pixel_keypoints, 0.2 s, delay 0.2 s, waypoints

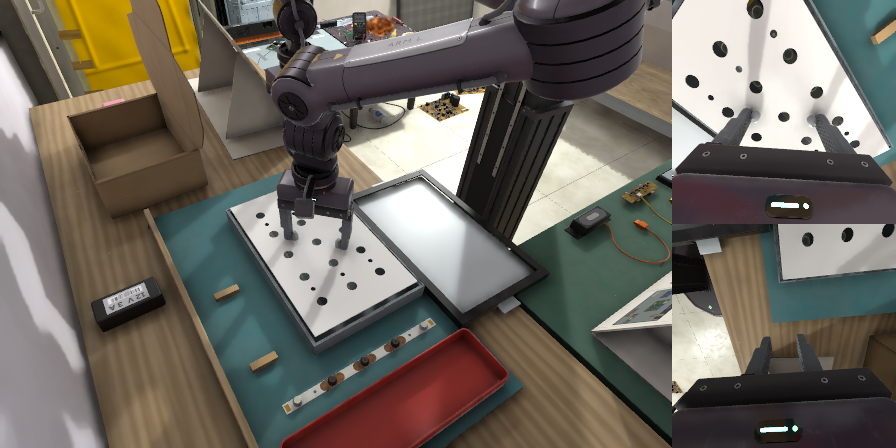R -72 -203 865, -1 70 71, -85 37 -38, 34. L -33 21 731, -2 70 71, -98 -17 14, 89. Base. Camera 593, 2 -70 -71

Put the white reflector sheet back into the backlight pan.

R461264500 L479440501452513500508528502 B500501500
